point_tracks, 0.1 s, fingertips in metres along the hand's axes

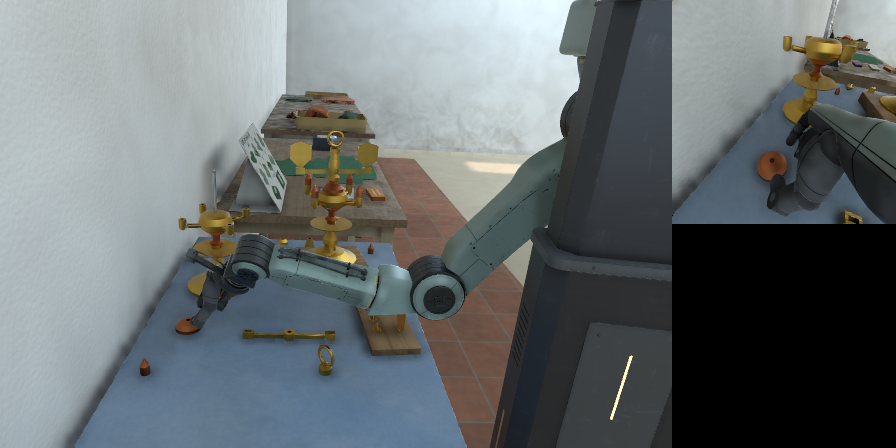R -302 196 1051, -53 81 24, -10 -34 93, 35, tips 20 19 134, 21 93 135, 8 52 90, -13 48 80. Base. Camera 602, 5 -94 -35
0: (222.5, 269.6, 1.022)
1: (194.1, 319.7, 1.025)
2: (198.4, 306.7, 1.076)
3 thumb: (0.020, 0.019, 0.134)
4 index: (0.021, 0.093, 0.135)
5 middle: (0.008, 0.052, 0.090)
6 ring: (-0.013, 0.048, 0.080)
base: (0.000, 0.000, 0.000)

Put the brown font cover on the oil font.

0: (222.8, 270.0, 1.023)
1: (194.7, 320.2, 1.026)
2: (198.7, 307.1, 1.077)
3 thumb: (0.020, 0.019, 0.135)
6 ring: (-0.013, 0.049, 0.080)
